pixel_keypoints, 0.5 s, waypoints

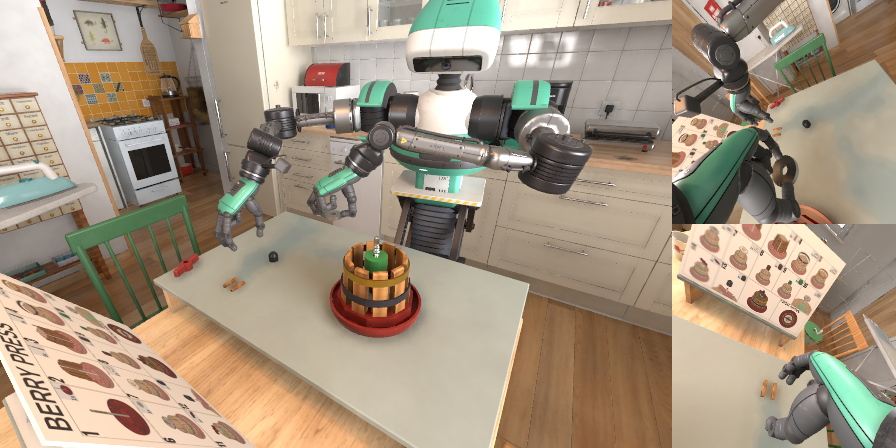R -212 33 739, 10 87 49, -76 38 -53, 55, tips 15 12 125, 24 82 126, 6 81 126, -10 40 66, -21 40 59. L -8 -13 736, 1 89 45, 99 5 -12, 21, tips 17 -22 106, 17 -71 108, 6 -45 65, -10 -42 58, -22 -41 52. Base. Camera 595, -3 -89 -45

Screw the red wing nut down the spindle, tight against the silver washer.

R353467587382530551349534601t499500500i500501500m500500500r500500499l499500499 L532419345536505359524504358t500498499i500505498m500500500r500500500l500500500 B500500500
